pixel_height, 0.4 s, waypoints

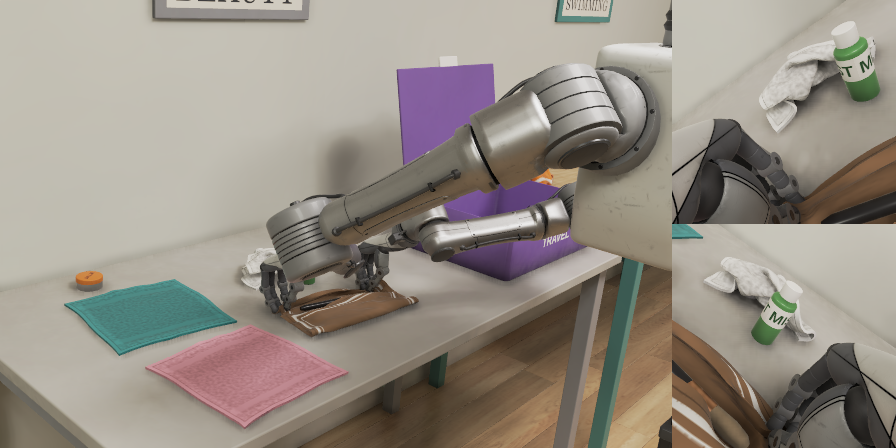R 117 653 1566, -6 100 0, -71 -4 71, 0, tips 19 49 130, 25 61 134, 6 58 132, -11 60 131. L -62 652 1443, 3 100 4, 70 1 -71, 0, tips 19 -49 132, 28 -59 135, 6 -58 134, -11 -54 131. Base. Camera 667, 2 31 95, 100 -7 0

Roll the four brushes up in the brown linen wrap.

R369287012500500501500t503528485i497479491m500493498r500497500 L285305012500500500500t504470482i493521490m500510495r500500500 B500500500
